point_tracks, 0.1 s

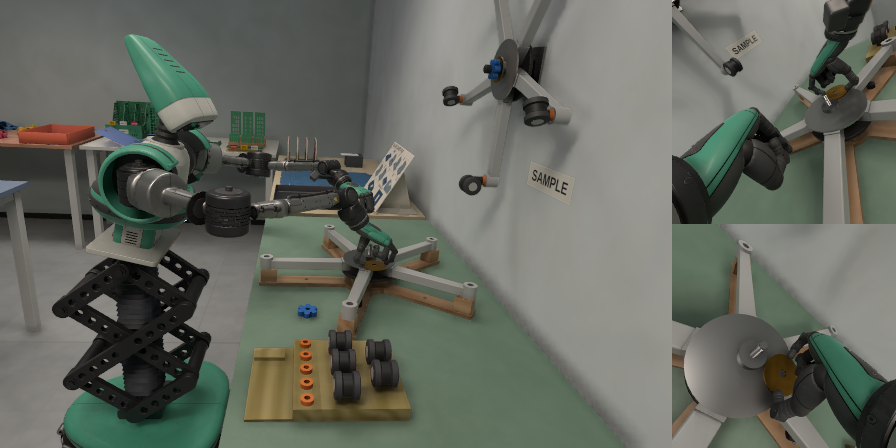R 107 115 1293, -6 95 31, 99 1 16, 35, tips 15 13 111, 15 80 110, 7 45 63, -10 42 56, -22 41 51. L 83 -9 1480, 19 98 3, -74 13 66, 0, tips 21 -44 80, 18 -48 125, 6 -44 74, -10 -40 66, -22 -39 60. Base. Camera 590, 6 -95 -31
0: (377.1, 223.5, 1.257)
1: (363.8, 264.4, 1.289)
2: (383.0, 264.3, 1.298)
3: (0.015, 0.013, 0.111)
4: (0.015, 0.080, 0.110)
5: (0.007, 0.045, 0.063)
6: (-0.010, 0.042, 0.056)
7: (-0.022, 0.041, 0.051)
10: (353.8, 183.1, 1.476)
11: (358.5, 220.5, 1.486)
12: (363.4, 219.7, 1.473)
13: (0.021, -0.044, 0.080)
14: (0.018, -0.048, 0.125)
15: (0.006, -0.044, 0.074)
16: (-0.010, -0.040, 0.066)
17: (-0.022, -0.039, 0.060)
base: (0.000, 0.000, 0.000)

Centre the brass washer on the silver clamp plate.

0: (377.2, 220.8, 1.254)
1: (366.7, 261.9, 1.288)
2: (380.6, 261.7, 1.294)
3: (0.016, 0.023, 0.110)
4: (0.016, 0.071, 0.108)
5: (0.007, 0.044, 0.063)
6: (-0.011, 0.043, 0.055)
7: (-0.021, 0.041, 0.051)
10: (353.7, 183.0, 1.476)
11: (358.5, 220.4, 1.486)
12: (363.3, 219.6, 1.473)
13: (0.021, -0.045, 0.080)
15: (0.007, -0.044, 0.074)
16: (-0.010, -0.040, 0.067)
17: (-0.022, -0.038, 0.060)
